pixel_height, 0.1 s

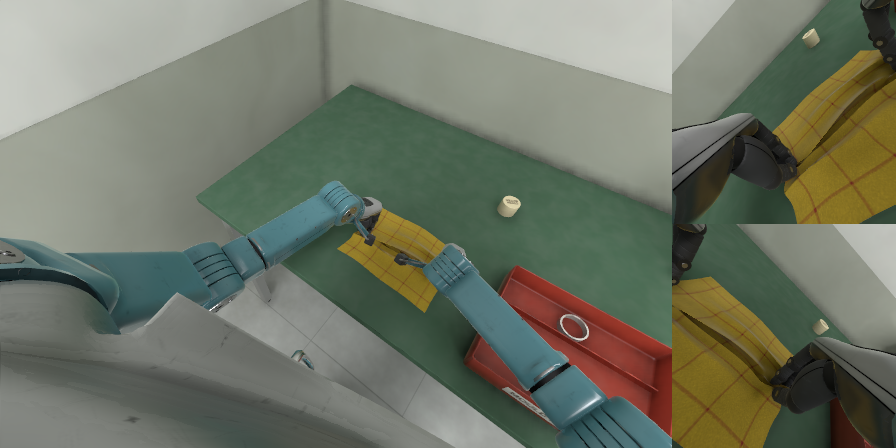R 244 655 328, 0 100 0, 62 0 79, 1, tips 15 40 123, 24 52 126, 6 59 124. L 80 654 457, 0 100 0, -62 0 -78, 0, tips 15 -39 123, 21 -48 125, 4 -51 124. Base. Camera 676, 0 81 59, 100 0 0

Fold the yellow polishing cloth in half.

R440270041500500500499t501506498i498493497m500498499 L366224041500500500500t501494498i500504498m500502499 B500500500
